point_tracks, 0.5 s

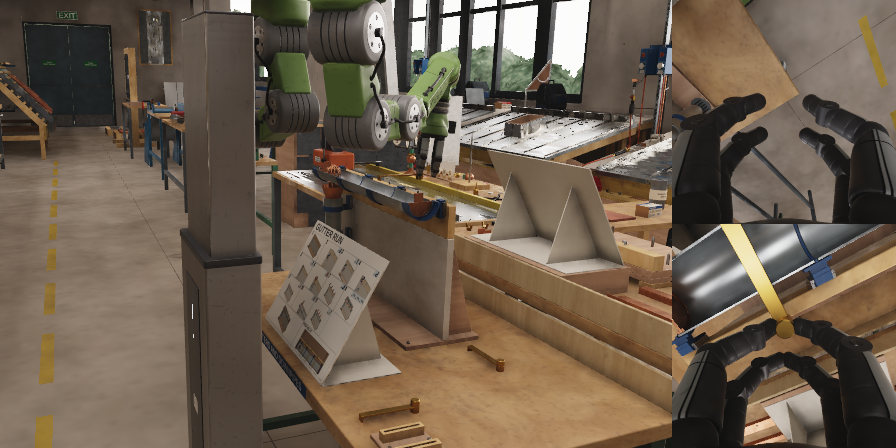R 233 -135 1665, -13 97 23, 5 -22 97, 9, tips 18 -11 146, 18 14 146, -18 4 145, -18 -5 145. L -330 -145 1929, -2 98 22, -98 -7 21, 33, tips 19 24 146, 18 -25 147, -18 -24 147, -18 24 147. Base. Camera 647, 2 -97 -22
0: (433.7, 123.4, 1.637)
1: (426.5, 171.1, 1.650)
2: (425.6, 169.4, 1.679)
3: (0.018, -0.011, 0.146)
4: (0.018, 0.014, 0.146)
5: (-0.018, 0.004, 0.145)
6: (-0.018, -0.005, 0.145)
10: (223.2, 133.4, 1.903)
11: (215.5, 173.6, 1.935)
12: (232.4, 174.5, 1.924)
13: (0.019, 0.024, 0.146)
14: (0.018, -0.025, 0.147)
15: (-0.018, -0.024, 0.147)
16: (-0.018, 0.024, 0.147)
base: (0.000, 0.000, 0.000)

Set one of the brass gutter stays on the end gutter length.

0: (433.2, 130.4, 1.641)
1: (425.7, 177.6, 1.659)
2: (425.1, 176.4, 1.678)
3: (0.018, 0.024, 0.122)
4: (0.018, -0.036, 0.104)
5: (-0.018, -0.041, 0.103)
6: (-0.018, 0.040, 0.104)
10: (223.4, 133.4, 1.903)
11: (215.7, 173.6, 1.935)
12: (232.6, 174.5, 1.923)
14: (0.018, -0.026, 0.147)
15: (-0.018, -0.023, 0.146)
